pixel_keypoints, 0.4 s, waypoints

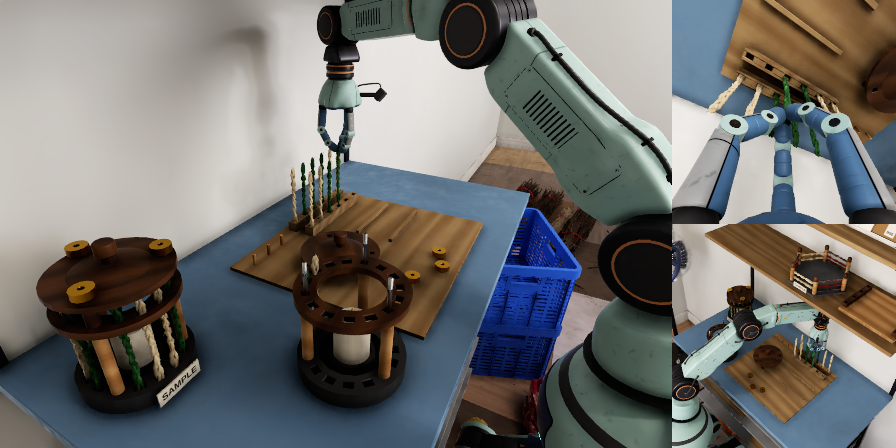R 9 -182 942, 0 89 46, -49 40 -77, 2, tips 0 -6 146, 10 4 147, -10 4 147. Base. Camera 1258, 0 -88 -47

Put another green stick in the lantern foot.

R504282474505364473501367479t500503498i492497496m508497496 B500500500
